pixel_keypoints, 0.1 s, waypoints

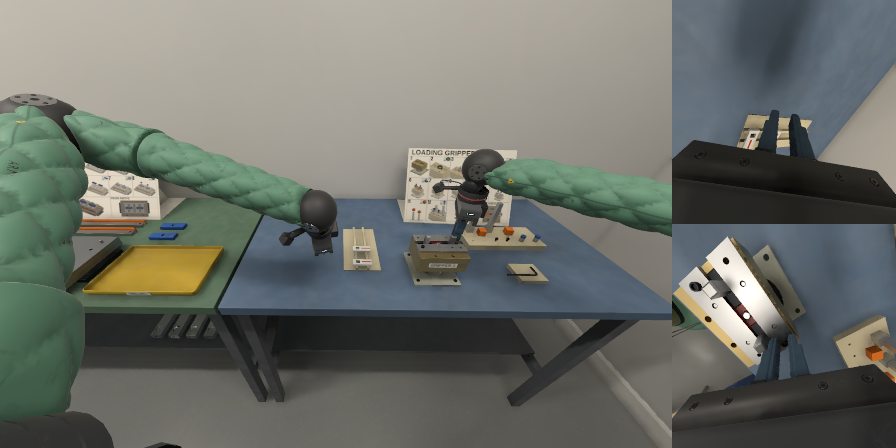R 361 31 671, 1 81 59, 35 -55 76, 14. L -40 59 659, 0 41 91, -19 -89 41, 15. Base. Camera 546, 0 -81 -58

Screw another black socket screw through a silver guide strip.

R632461500623519498615509500 L483504500 B500501500
